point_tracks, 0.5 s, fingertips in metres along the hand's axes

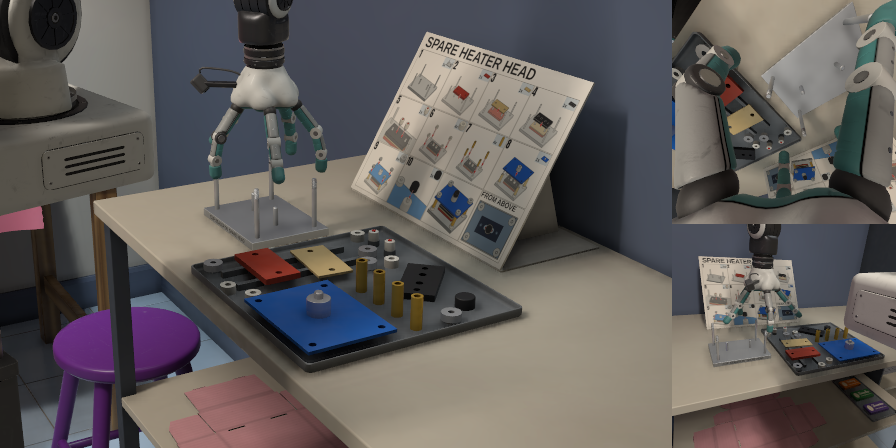R -105 -94 1692, 0 93 36, 87 -18 47, 149, tips 0 -82 147, 109 -35 133, 48 67 147, -48 67 147, -113 -37 129. Base. Camera 645, 1 -93 -36
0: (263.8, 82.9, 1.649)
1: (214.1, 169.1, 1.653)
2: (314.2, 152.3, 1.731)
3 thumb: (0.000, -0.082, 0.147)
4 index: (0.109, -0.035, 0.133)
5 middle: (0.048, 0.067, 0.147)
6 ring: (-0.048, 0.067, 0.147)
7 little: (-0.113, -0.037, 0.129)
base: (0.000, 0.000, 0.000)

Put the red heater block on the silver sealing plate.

0: (263.2, 125.2, 1.574)
1: (222.4, 213.3, 1.586)
2: (305.6, 197.7, 1.648)
3 thumb: (0.000, -0.068, 0.147)
4 index: (0.113, -0.036, 0.129)
5 middle: (0.036, 0.050, 0.147)
6 ring: (-0.036, 0.050, 0.147)
7 little: (-0.112, -0.037, 0.129)
